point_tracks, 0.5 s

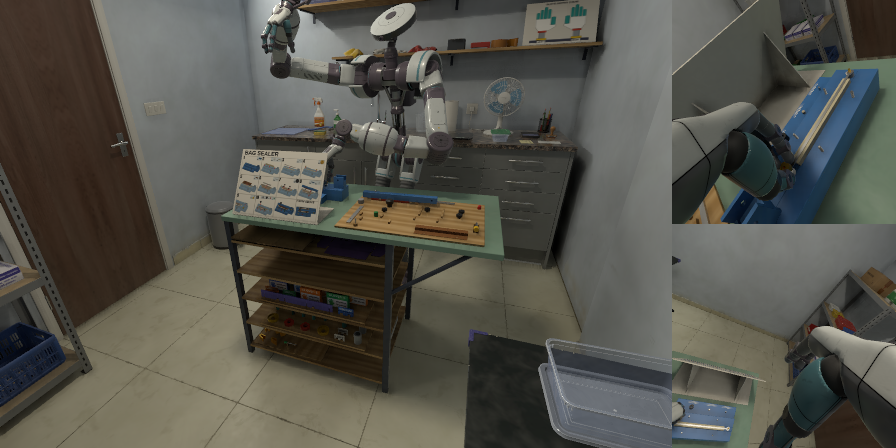R -246 -788 1527, 4 91 41, -62 34 -70, 119, tips 21 -14 152, 30 130 154, 6 130 155. L -48 -218 1663, 6 92 39, 79 -29 55, 9, tips 23 -44 153, 34 -73 154, 8 -74 154. Base. Camera 1395, -4 -91 -41
0: (277.4, 16.9, 1.477)
1: (291.3, 48.2, 1.575)
2: (268.4, 47.5, 1.478)
3: (0.021, -0.014, 0.152)
4: (0.030, 0.130, 0.154)
5: (0.006, 0.130, 0.155)
10: (323.3, 154.0, 1.616)
11: (327.5, 177.8, 1.671)
12: (322.7, 179.1, 1.655)
13: (0.023, -0.044, 0.153)
14: (0.034, -0.073, 0.154)
15: (0.008, -0.074, 0.154)
base: (0.000, 0.000, 0.000)

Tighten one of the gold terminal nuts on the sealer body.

0: (277.2, 17.1, 1.477)
1: (291.1, 48.4, 1.575)
2: (268.3, 47.7, 1.478)
10: (323.5, 154.1, 1.611)
11: (327.0, 178.5, 1.659)
12: (322.9, 178.6, 1.661)
13: (0.022, -0.057, 0.149)
14: (0.033, -0.069, 0.153)
15: (0.008, -0.070, 0.152)
